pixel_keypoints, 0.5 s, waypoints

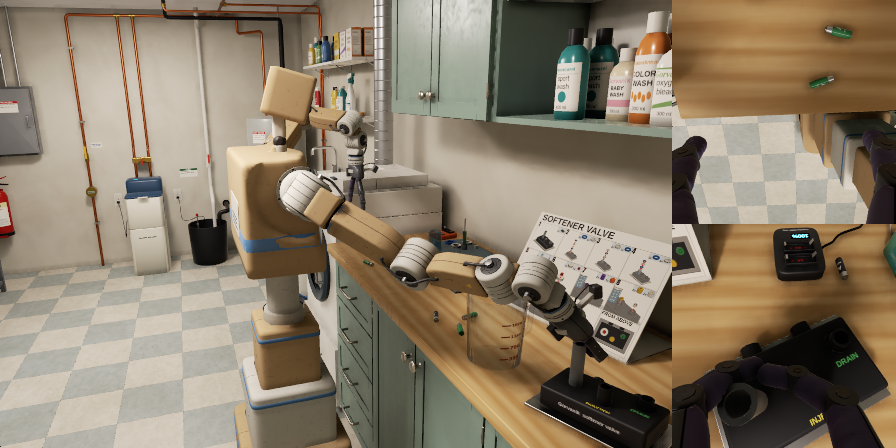R 514 262 980, 66 69 31, 18 25 -95, 0, tips 0 -24 143, 0 -12 133. L 77 -82 1907, 2 97 26, 29 24 -93, 126, tips 0 75 146, 0 -74 147. Base. Camera 642, -2 -97 -26

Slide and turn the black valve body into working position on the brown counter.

R730635489739668548790724423t500445501i500586514 L519420499526472499513461499 B500500499
